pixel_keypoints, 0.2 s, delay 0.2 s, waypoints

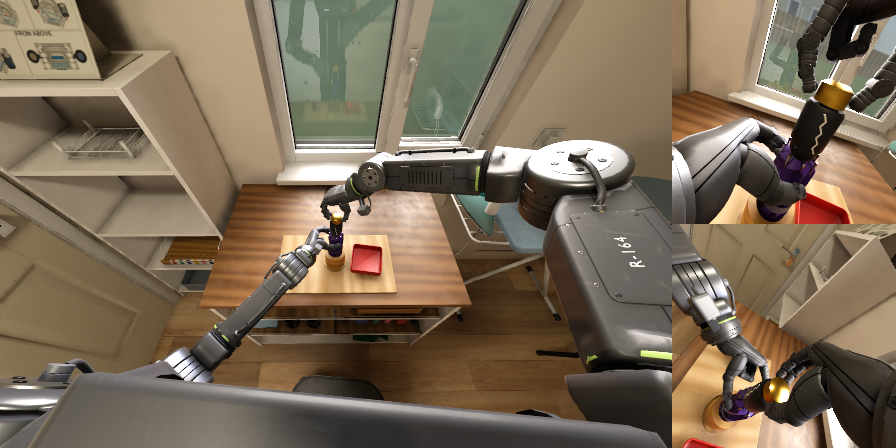R 1 -20 646, 3 61 79, -94 -25 23, 31, tips 13 17 105, 20 60 106, 5 60 105, -9 36 47, -18 35 43. L -7 46 726, 79 3 61, 40 72 -56, 41, tips 13 -11 104, 20 -64 106, 6 -64 105, -8 -36 47, -18 -35 43. Base. Head 5 52. Camera 763, 0 -61 -79

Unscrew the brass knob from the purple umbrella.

R498442497505499481493480511t500498500i500504500m500503500r500499506l500499504 L463520500500528506494512494t504471493i499515496m500513496r500501501l500500500 B500499499
